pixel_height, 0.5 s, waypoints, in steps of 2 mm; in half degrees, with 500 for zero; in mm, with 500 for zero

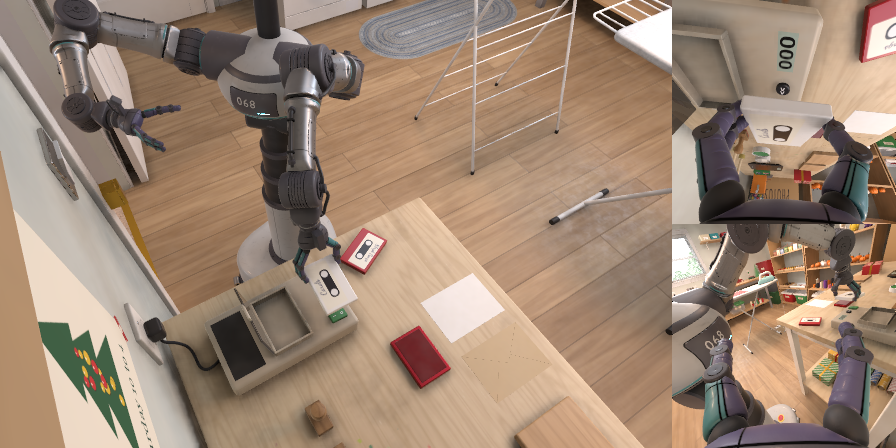R -331 616 680, 99 7 -15, -16 14 -98, 83, tips 0 -50 96, 8 49 97, -8 49 97. L -24 726 421, 17 93 -32, 86 2 51, 59, tips 0 36 96, 8 -34 97, -8 -34 97. Camera 1707, 1 81 58, 100 -1 0

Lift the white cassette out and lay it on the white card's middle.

R167126545 L424274470489500492485t500476497i500519498m500520498
